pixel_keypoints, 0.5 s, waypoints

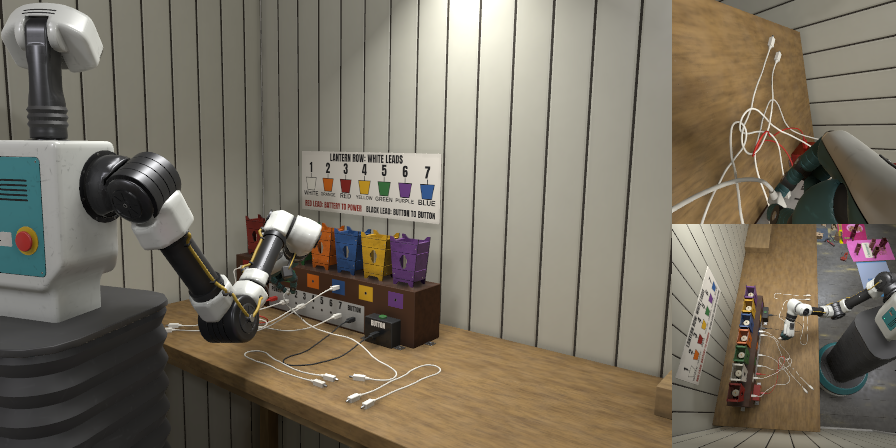R -126 175 1576, 26 72 64, -92 -1 38, 0, tips 15 37 124, 16 58 126, 6 45 62, -10 43 56, -22 42 51. Base. Camera 530, 0 -99 -14

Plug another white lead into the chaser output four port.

R437560566458602560453601562t503525490i505474489m500500501r500500500l500500500 B500500500
